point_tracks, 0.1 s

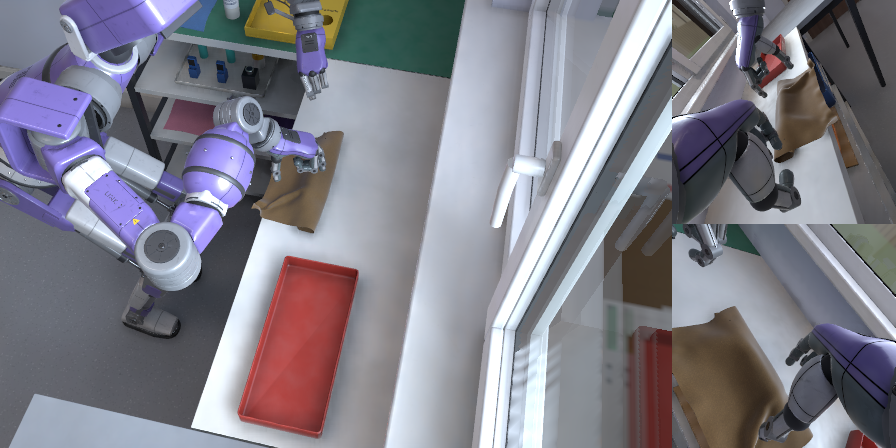R -75 -110 1426, 3 61 79, 96 -23 14, 55, tips 15 -1 124, 15 95 125, 7 43 74, -10 40 66. L -51 -300 1544, 14 59 79, -5 -79 61, 17, tips 17 -24 106, 17 -70 108, 6 -43 74, -10 -40 66. Camera 1970, 1 -55 -84
0: (294.4, 128.4, 1.331)
1: (281.2, 173.9, 1.421)
2: (316.3, 166.2, 1.431)
3: (0.015, -0.001, 0.124)
4: (0.015, 0.095, 0.125)
5: (0.007, 0.043, 0.074)
6: (-0.010, 0.040, 0.066)
10: (302.7, 46.8, 1.449)
11: (312.0, 83.8, 1.555)
12: (312.6, 95.1, 1.533)
13: (0.017, -0.024, 0.106)
14: (0.017, -0.070, 0.108)
15: (0.006, -0.043, 0.074)
16: (-0.010, -0.040, 0.066)

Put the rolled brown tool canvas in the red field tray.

0: (301.7, 126.1, 1.335)
1: (286.0, 166.8, 1.432)
2: (321.9, 165.4, 1.434)
10: (302.7, 47.0, 1.449)
11: (312.0, 84.1, 1.555)
12: (312.5, 95.2, 1.533)
14: (0.017, -0.069, 0.108)
15: (0.006, -0.043, 0.075)
